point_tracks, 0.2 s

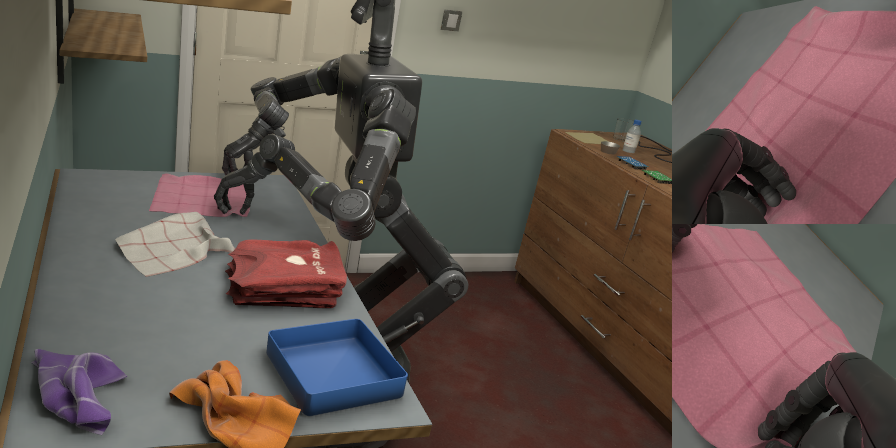R -300 -137 2139, -15 91 39, -88 6 -47, 0, tips 15 37 123, 26 47 125, 4 53 126, -13 47 121, -28 49 109. L -276 -43 1935, -14 91 40, 97 21 -15, 27, tips 15 -25 123, 20 -65 124, 4 -69 124, -12 -66 122, -27 -68 109. Base. Camera 784, 13 -91 -40
0: (239.2, 139.6, 2.092)
1: (238.7, 177.5, 2.143)
2: (232.4, 177.7, 2.134)
3: (0.015, 0.037, 0.123)
4: (0.026, 0.047, 0.125)
5: (0.004, 0.053, 0.126)
6: (-0.013, 0.047, 0.121)
7: (-0.028, 0.049, 0.109)
10: (237.6, 166.0, 1.887)
11: (242.1, 209.0, 1.932)
12: (225.7, 205.4, 1.939)
13: (0.015, -0.025, 0.123)
14: (0.020, -0.065, 0.124)
15: (0.004, -0.069, 0.124)
16: (-0.012, -0.066, 0.122)
17: (-0.027, -0.068, 0.109)
base: (0.000, 0.000, 0.000)

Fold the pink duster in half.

0: (239.1, 139.8, 2.092)
1: (238.6, 177.7, 2.144)
2: (232.3, 177.9, 2.134)
3: (0.017, 0.056, 0.116)
4: (0.020, 0.036, 0.120)
5: (0.004, 0.047, 0.122)
10: (237.2, 167.0, 1.888)
11: (238.4, 209.3, 1.934)
12: (228.2, 207.0, 1.939)
13: (0.017, -0.041, 0.120)
14: (0.021, -0.060, 0.123)
15: (0.004, -0.065, 0.123)
16: (-0.012, -0.065, 0.122)
17: (-0.027, -0.067, 0.109)
